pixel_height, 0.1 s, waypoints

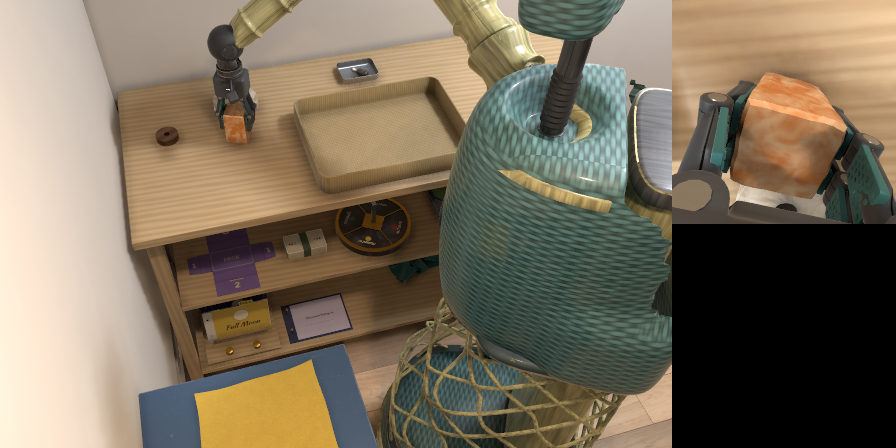R -264 1140 1372, 0 100 -1, -99 1 14, 58. Base. Camera 1201, 0 75 66, 100 0 0

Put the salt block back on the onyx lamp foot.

R235108094500501500493 B500500500
